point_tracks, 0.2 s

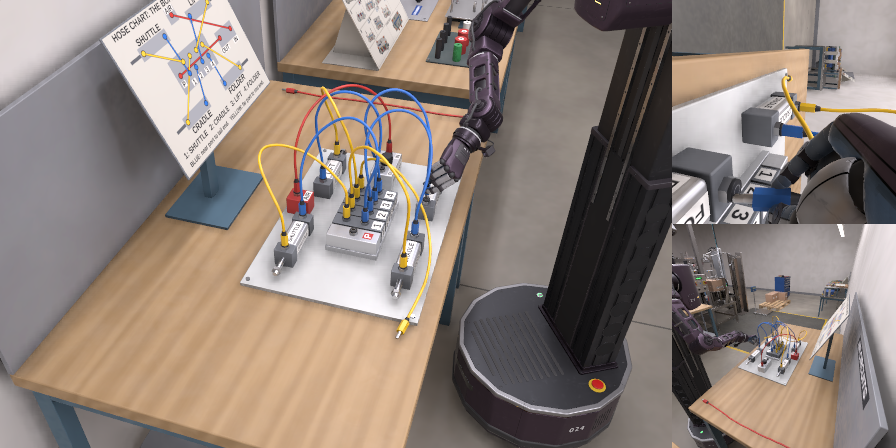R 208 -84 1486, -73 52 43, -5 60 -80, 0, tips 7 33 103, 14 52 105, 6 38 53, -8 37 47, -18 35 43. Base. Camera 1839, -1 -77 -64
0: (472.3, 154.9, 1.433)
1: (427.8, 183.1, 1.494)
2: (428.4, 188.1, 1.478)
3: (0.007, 0.033, 0.103)
4: (0.014, 0.052, 0.105)
5: (0.006, 0.038, 0.053)
6: (-0.008, 0.037, 0.047)
7: (-0.018, 0.035, 0.043)
base: (0.000, 0.000, 0.000)

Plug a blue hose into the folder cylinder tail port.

0: (469.7, 153.4, 1.433)
1: (425.4, 181.6, 1.494)
2: (426.0, 186.6, 1.478)
3: (0.015, 0.054, 0.094)
4: (0.017, 0.029, 0.095)
6: (-0.009, 0.036, 0.046)
